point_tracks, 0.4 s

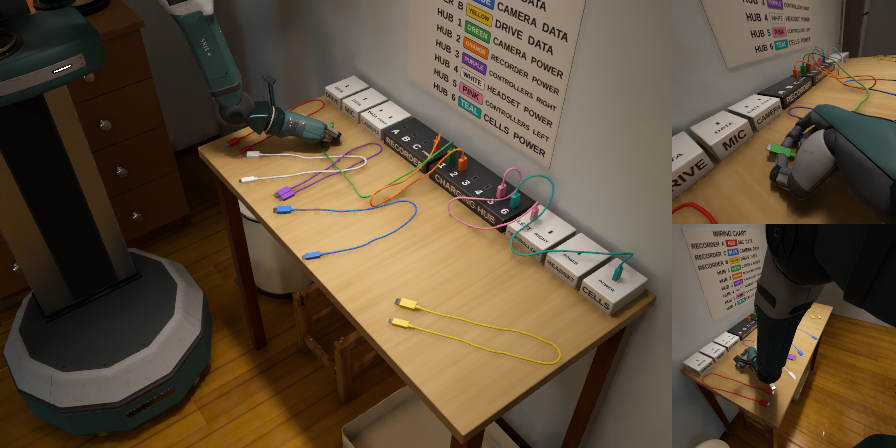R -14 -213 1541, 51 3 86, 79 38 -48, 1, tips 17 35 106, 19 58 108, 6 45 63. Base. Camera 897, -5 -73 -68
0: (300.4, 123.6, 1.437)
1: (325.5, 130.3, 1.546)
2: (332.6, 133.2, 1.536)
3: (0.017, 0.035, 0.106)
4: (0.019, 0.058, 0.108)
5: (0.006, 0.045, 0.063)
base: (0.000, 0.000, 0.000)

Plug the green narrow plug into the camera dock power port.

0: (305.0, 101.3, 1.412)
1: (325.0, 120.2, 1.523)
2: (332.4, 121.4, 1.514)
3: (0.019, 0.043, 0.103)
4: (0.020, 0.049, 0.103)
5: (0.006, 0.046, 0.062)
